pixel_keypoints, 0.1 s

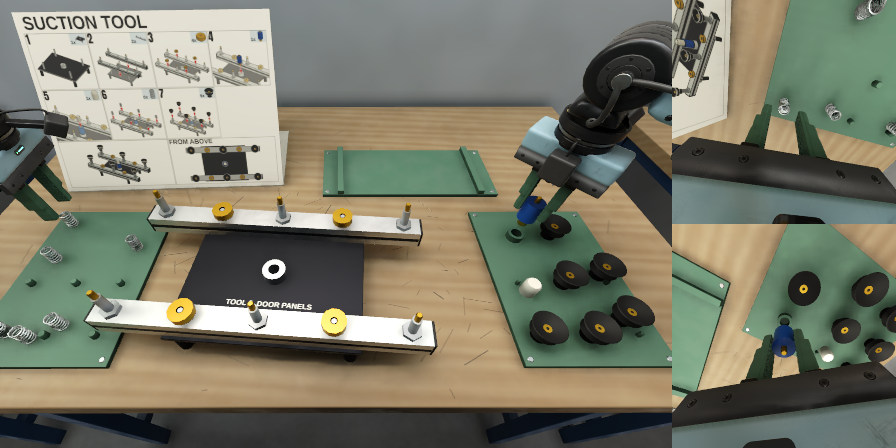R 302 -27 479, 0 64 77, 67 57 -47, 26. L -465 -33 516, 0 64 77, 7 76 -64, 33. Base. Head 0 50. Camera 1283, 0 -65 -76

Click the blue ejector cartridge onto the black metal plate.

R752324394692436403706447427 L159378500 B500500500
